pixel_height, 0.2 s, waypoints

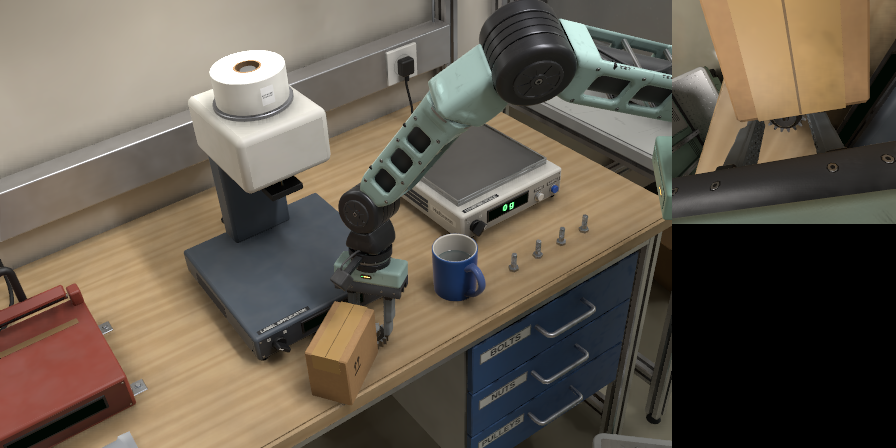R -29 913 917, -6 98 -17, -94 0 35, 46. Camera 950, -6 60 79, 100 10 0

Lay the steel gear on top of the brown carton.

R371325031500500500460
